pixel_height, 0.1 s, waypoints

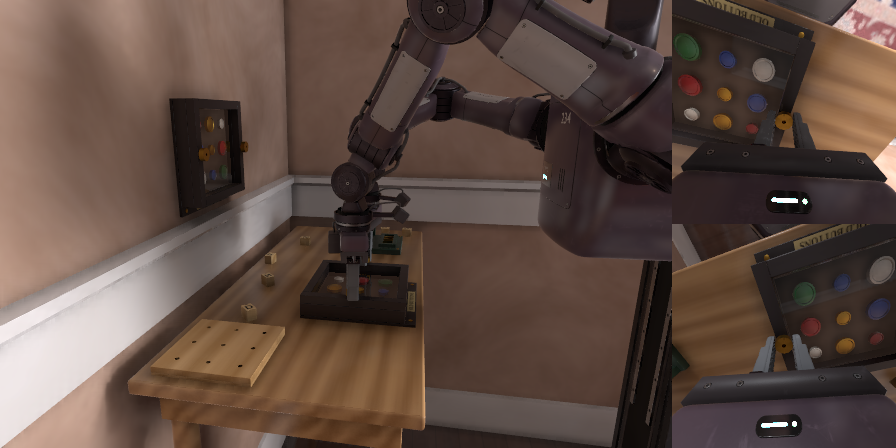R 65 322 954, 0 100 0, -37 0 -93, 24. L 30 321 763, 0 100 0, 1 0 -100, 24. Base. Camera 383, 0 25 97, 100 0 0

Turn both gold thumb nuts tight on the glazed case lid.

R364257062500498500508 L351289062500500500508 B500500500
